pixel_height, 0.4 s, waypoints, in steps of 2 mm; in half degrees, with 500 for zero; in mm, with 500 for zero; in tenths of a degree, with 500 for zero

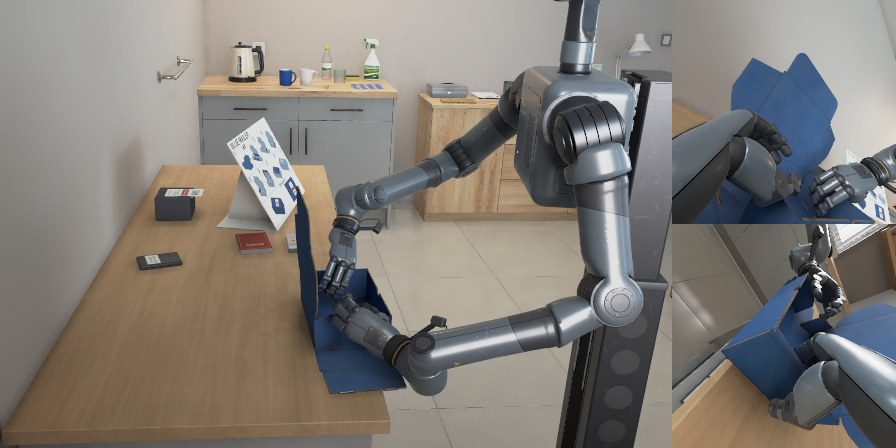R 9 687 1478, -38 92 -5, 12 0 -99, 21, tips 17 28 124, 25 65 124, 6 66 124, -14 66 121. L 62 633 1275, -20 8 98, 89 43 15, 25, tips 21 -28 123, 26 -70 124, 6 -70 124, -15 -70 121. Base. Camera 1519, 1 34 94, 100 -3 0

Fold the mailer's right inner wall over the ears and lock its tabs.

R326284419495500539500t500500500i500500500m500500500r500500500 L357307440500499500505t496504501i500501501m500500500r500499500 B500500500
